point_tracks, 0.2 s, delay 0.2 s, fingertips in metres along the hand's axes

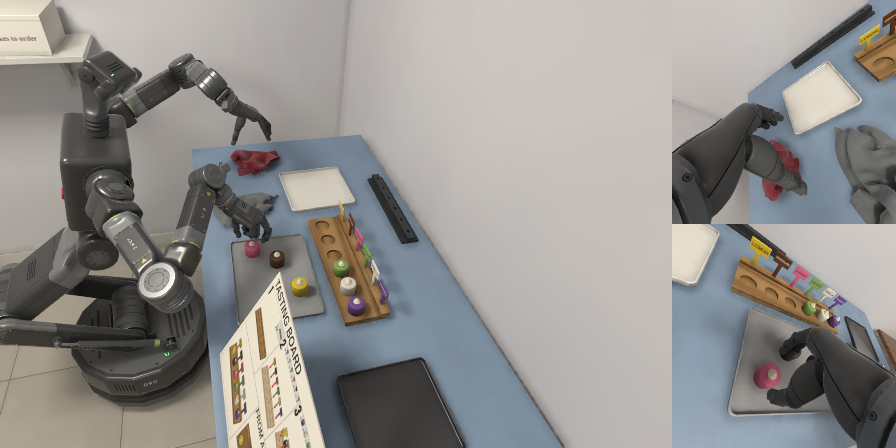R -248 33 1264, -7 75 65, 99 12 -3, 58, tips 15 10 125, 24 83 126, 6 83 126, -10 40 66, -21 39 59. L -282 -281 1433, -7 75 66, -91 21 -35, 96, tips 15 12 123, 21 -106 124, 4 -106 125, -13 -107 122, -28 -104 102. Base. Camera 1770, 7 -75 -66
0: (248.0, 202.2, 1.186)
1: (237.2, 232.7, 1.265)
2: (263.6, 235.9, 1.263)
3 thumb: (0.015, 0.010, 0.125)
4 index: (0.024, 0.083, 0.126)
5 middle: (0.006, 0.083, 0.126)
6 ring: (-0.010, 0.040, 0.066)
7 little: (-0.021, 0.039, 0.059)
10: (248.1, 104.7, 1.354)
11: (232.8, 141.0, 1.413)
12: (267.1, 135.9, 1.453)
13 thumb: (0.015, 0.012, 0.123)
14 index: (0.021, -0.106, 0.124)
15 middle: (0.004, -0.106, 0.125)
16 ring: (-0.013, -0.107, 0.122)
17 little: (-0.028, -0.104, 0.102)
base: (0.000, 0.000, 0.000)

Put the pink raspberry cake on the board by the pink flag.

0: (248.5, 211.0, 1.202)
1: (238.6, 240.7, 1.282)
2: (263.0, 243.7, 1.280)
3 thumb: (0.015, 0.013, 0.124)
4 index: (0.024, 0.081, 0.125)
5 middle: (0.006, 0.080, 0.125)
6 ring: (-0.009, 0.040, 0.065)
10: (248.0, 104.7, 1.354)
11: (232.7, 140.9, 1.413)
12: (267.0, 135.9, 1.453)
